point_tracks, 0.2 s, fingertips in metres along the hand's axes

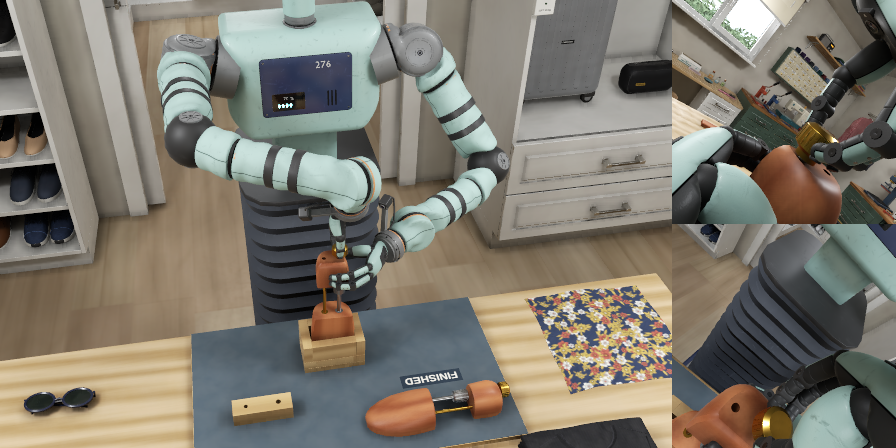R 6 43 1337, 1 88 48, -8 -48 87, 21, tips 13 24 104, 20 57 105, 5 58 105. L -7 82 1374, -98 15 -9, -16 -58 80, 50, tips 12 -8 104, 17 -71 105, 3 -71 105. Base. Camera 1153, -1 -78 -62
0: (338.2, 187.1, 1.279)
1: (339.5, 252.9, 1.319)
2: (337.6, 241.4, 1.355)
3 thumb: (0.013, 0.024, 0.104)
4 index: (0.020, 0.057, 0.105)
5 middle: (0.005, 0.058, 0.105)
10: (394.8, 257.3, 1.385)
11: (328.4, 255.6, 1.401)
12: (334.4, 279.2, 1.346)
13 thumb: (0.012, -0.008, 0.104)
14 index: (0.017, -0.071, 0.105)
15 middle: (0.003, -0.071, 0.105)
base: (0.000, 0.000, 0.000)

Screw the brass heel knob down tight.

0: (342.5, 187.7, 1.278)
1: (335.2, 250.6, 1.327)
2: (340.5, 244.2, 1.347)
3 thumb: (0.015, 0.042, 0.098)
4 index: (0.019, 0.047, 0.102)
5 middle: (0.005, 0.049, 0.101)
10: (394.0, 257.1, 1.385)
11: (328.3, 257.9, 1.395)
12: (332.9, 276.3, 1.352)
13 thumb: (0.013, -0.020, 0.103)
14 index: (0.017, -0.064, 0.105)
15 middle: (0.004, -0.066, 0.104)
